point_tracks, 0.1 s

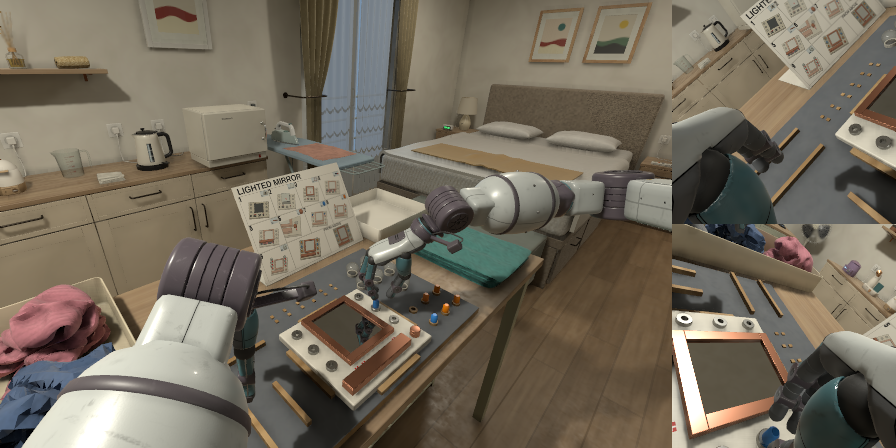R 113 163 823, -8 89 44, -99 -10 2, 17, tips 21 37 153, 34 76 154, 9 74 154. L -155 209 541, -2 90 44, 40 41 -82, 119, tips 21 12 152, 30 -128 154, 6 -128 154. Base. Camera 599, 2 -90 -44
0: (388.7, 247.6, 0.770)
1: (388.7, 290.5, 0.823)
2: (373.6, 288.9, 0.824)
3: (0.021, 0.037, 0.153)
4: (0.034, 0.076, 0.154)
5: (0.009, 0.074, 0.154)
10: (229.9, 292.6, 0.489)
11: (246.2, 388.0, 0.484)
12: (232.2, 324.5, 0.598)
13: (0.021, 0.012, 0.152)
14: (0.030, -0.128, 0.154)
15: (0.006, -0.128, 0.154)
base: (0.000, 0.000, 0.000)

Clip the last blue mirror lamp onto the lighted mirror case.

0: (406.9, 246.7, 0.760)
1: (407.6, 290.3, 0.813)
2: (388.5, 288.6, 0.813)
3: (0.021, 0.035, 0.153)
4: (0.034, 0.081, 0.154)
5: (0.009, 0.081, 0.154)
10: (230.5, 292.7, 0.489)
11: (246.7, 388.1, 0.484)
12: (232.7, 324.6, 0.598)
13: (0.022, 0.012, 0.152)
